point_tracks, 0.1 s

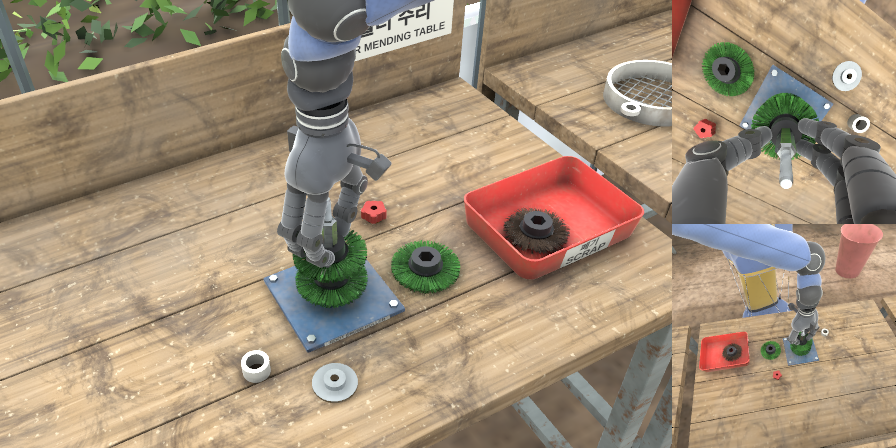R -9 15 929, 4 74 67, -57 57 -59, 32, tips 0 -27 177, 15 28 178, -15 26 178. Base. Camera 746, -4 -74 -67
0: (324.0, 162.0, 0.848)
1: (339.4, 223.6, 0.944)
2: (316.6, 246.4, 0.914)
3: (0.000, -0.027, 0.177)
4: (0.015, 0.028, 0.178)
5: (-0.015, 0.026, 0.178)
base: (0.000, 0.000, 0.000)

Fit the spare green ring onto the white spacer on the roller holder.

0: (324.1, 163.9, 0.850)
1: (336.1, 228.3, 0.942)
2: (319.8, 244.6, 0.920)
3: (0.000, -0.012, 0.172)
4: (0.015, 0.015, 0.175)
5: (-0.015, 0.016, 0.175)
